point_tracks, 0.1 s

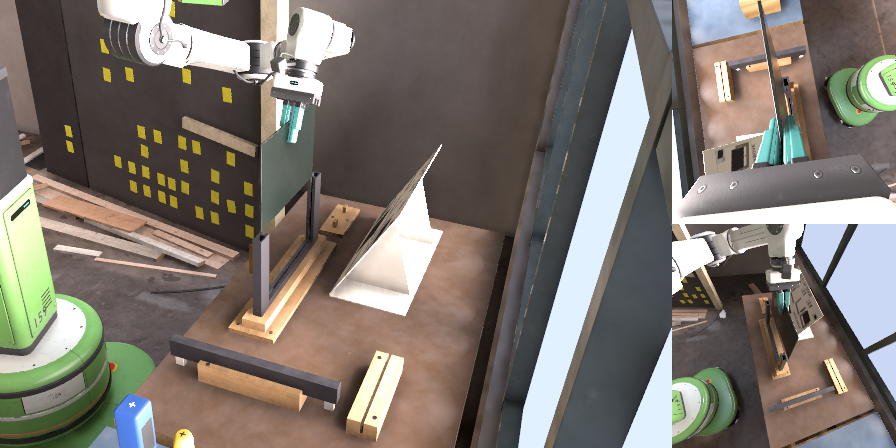R -100 -184 1370, -20 98 10, -94 -21 26, 8. Base. Camera 970, 6 -86 -51
0: (298.2, 78.0, 1.359)
1: (293.6, 136.4, 1.367)
2: (281.1, 133.9, 1.374)
base: (0.000, 0.000, 0.000)

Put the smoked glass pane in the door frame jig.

0: (300.3, 75.2, 1.391)
1: (294.1, 131.8, 1.400)
2: (285.5, 130.2, 1.406)
